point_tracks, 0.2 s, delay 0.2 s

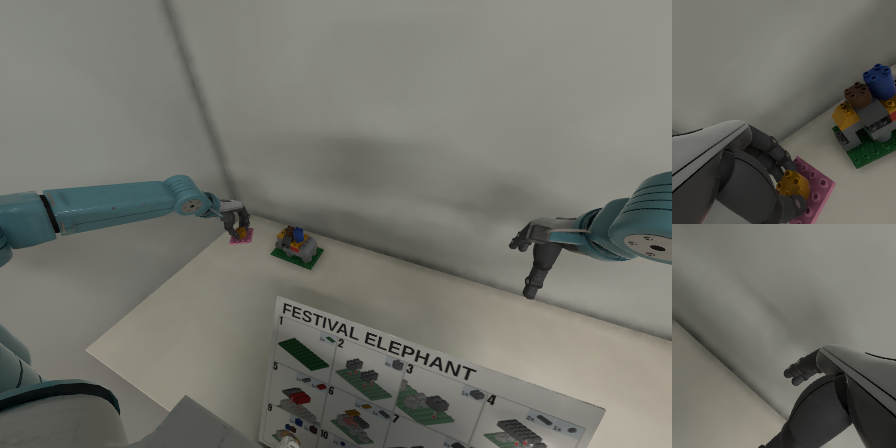R 344 77 411, 0 76 65, 40 -60 70, 96, tips 15 -12 123, 21 106 124, 4 106 125. L -298 21 693, 0 76 65, -18 64 -75, 23, tips 15 -28 124, 25 -66 125, 6 -66 125. Base. Camera 585, 0 -76 -65
0: (566.0, 213.4, 0.333)
1: (528.8, 290.4, 0.371)
2: (516.9, 244.1, 0.452)
3: (0.015, -0.012, 0.123)
4: (0.021, 0.106, 0.124)
5: (0.004, 0.106, 0.125)
10: (226.4, 197.3, 0.615)
11: (235.1, 234.5, 0.677)
12: (242.1, 225.3, 0.709)
13: (0.015, -0.028, 0.124)
14: (0.025, -0.066, 0.125)
15: (0.006, -0.066, 0.125)
base: (0.000, 0.000, 0.000)

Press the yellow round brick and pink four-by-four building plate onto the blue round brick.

0: (566.0, 213.5, 0.334)
1: (528.8, 290.4, 0.371)
2: (516.9, 244.1, 0.452)
10: (263.6, 185.8, 0.602)
11: (268.5, 222.9, 0.670)
12: (275.0, 217.7, 0.688)
13: (0.018, -0.054, 0.115)
14: (0.022, -0.054, 0.121)
15: (0.006, -0.053, 0.120)
